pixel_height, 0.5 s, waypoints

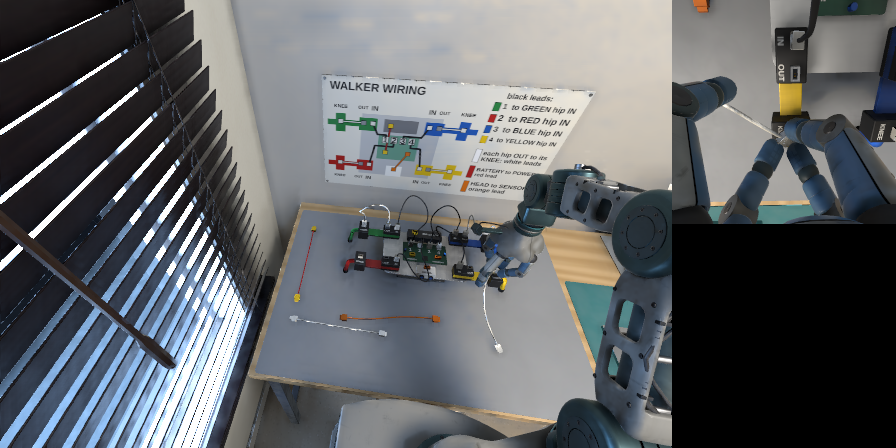R 415 678 452, 0 100 0, 81 0 58, 67, tips 0 -69 158, 14 0 160, 0 17 158, -14 0 159. Base. Camera 806, 0 75 66, 100 0 0

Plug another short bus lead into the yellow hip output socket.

R497267128500500500460t500533503i485500492m500490498r513500494 B500500500
